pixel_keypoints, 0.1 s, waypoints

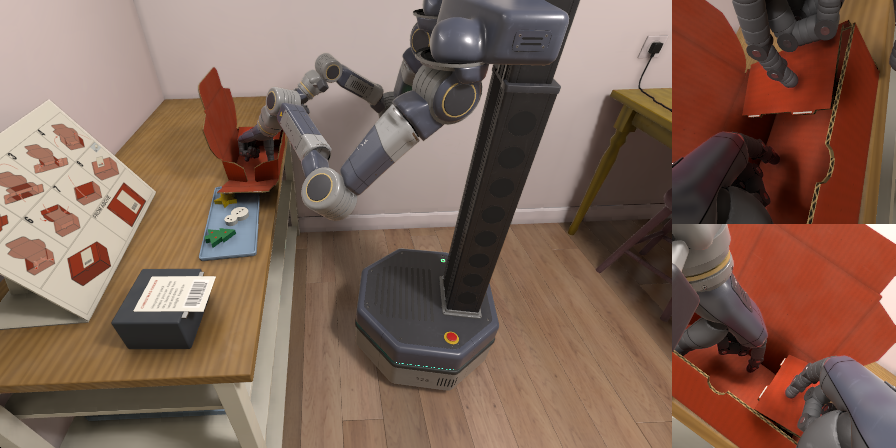R -168 -283 1132, -19 87 46, -96 -7 -27, 43, tips 15 10 124, 15 93 124, 6 43 75, -10 41 66, -21 39 59. L -226 -175 1077, -11 85 52, 75 41 -52, 75, tips 15 15 122, 16 -106 123, 7 -44 74, -10 -40 66, -21 -39 59. Base. Camera 1310, -2 -78 -63

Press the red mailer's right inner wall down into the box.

R449303502454364503437362503t500500500i500492502m500500500r500500500l500500500 L424356506433422509416408502t508488504i501514504m500500500r500500500l500500499 B500500500
